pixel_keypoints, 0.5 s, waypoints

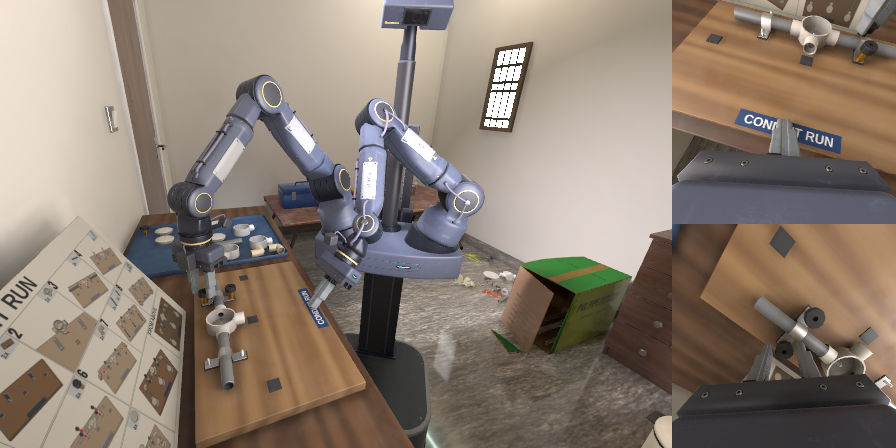R -315 157 717, -4 93 36, 93 17 -33, 34. L -52 189 728, -59 80 -10, -58 -33 75, 0. Base. Camera 478, 4 -93 -36

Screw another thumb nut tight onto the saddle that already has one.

R361529500356603464378592535 L508562508477619516484628509 B500500500
